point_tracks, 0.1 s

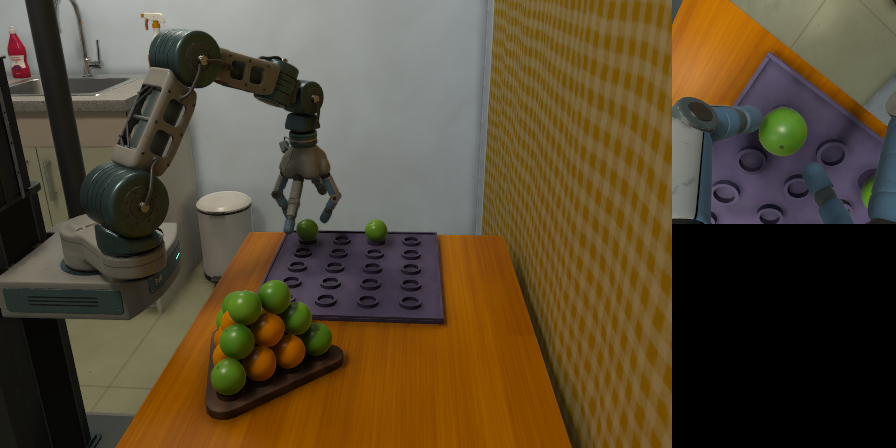R -64 -21 1419, 3 93 37, 97 7 -25, 58, tips 0 -38 158, 124 0 138, 0 38 157, -124 0 138. Base. Camera 580, -3 -93 -37
0: (303.5, 161.4, 1.375)
1: (289.6, 212.3, 1.429)
2: (323.0, 214.6, 1.410)
3: (0.000, -0.038, 0.158)
4: (0.124, 0.000, 0.138)
5: (0.000, 0.038, 0.157)
6: (-0.124, 0.000, 0.138)
base: (0.000, 0.000, 0.000)

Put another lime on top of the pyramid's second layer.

0: (303.6, 170.0, 1.381)
1: (291.0, 220.4, 1.435)
2: (321.7, 222.6, 1.417)
3: (0.000, -0.032, 0.158)
4: (0.124, 0.000, 0.139)
5: (0.000, 0.033, 0.157)
6: (-0.123, 0.000, 0.139)
